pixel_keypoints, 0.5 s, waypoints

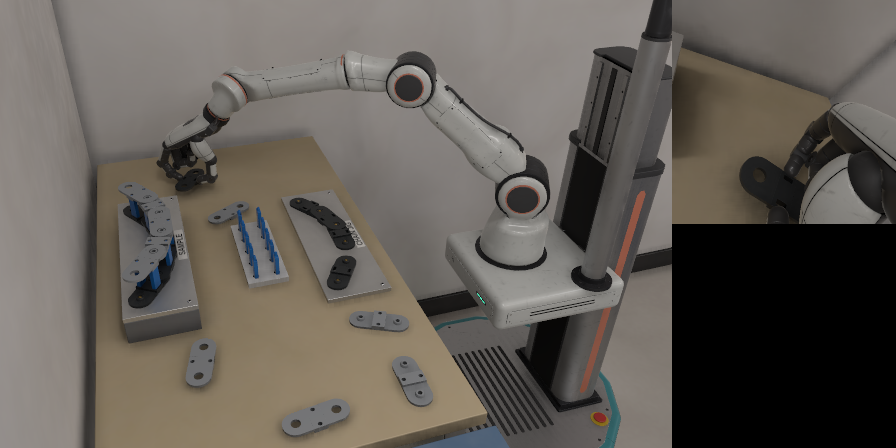R -372 -106 1642, -1 84 55, -97 -15 21, 22, tips 24 35 155, 24 95 156, 9 62 92, -14 58 82, -31 59 74. Base. Camera 828, 0 -83 -55

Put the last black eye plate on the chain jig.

R349361490360427491350425489t501506498i501493498m500502498r500501498l500500499
